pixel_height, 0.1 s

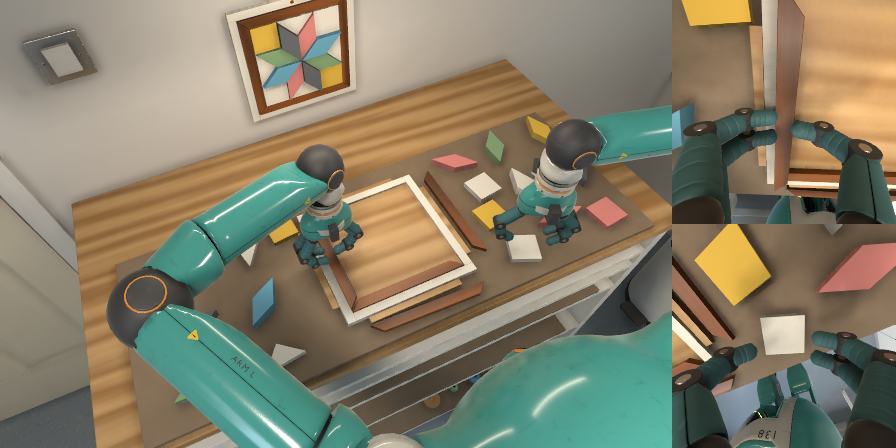R 311 725 482, 0 100 -1, 100 0 -2, 55, tips 0 -37 134, 12 35 135, -12 36 135. L -54 736 464, 0 100 -1, 92 1 39, 13, tips 0 16 130, 12 -14 131, -12 -14 131. Base. Camera 778, -5 81 59, 100 6 0

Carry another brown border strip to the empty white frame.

R527237053500500500501t500501500i500500500m500500500 L331253041500500500487t500492496i500506497m500506497 B500500500
